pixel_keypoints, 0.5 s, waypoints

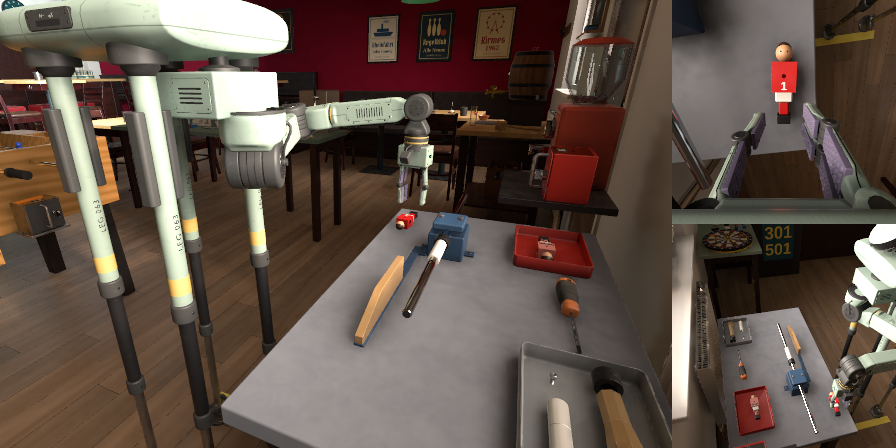R 218 -77 1080, 1 93 36, -84 -19 50, 47. Base. Camera 1177, -1 -93 -36

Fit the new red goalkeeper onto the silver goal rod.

R576416514584479514562474514 B500500500
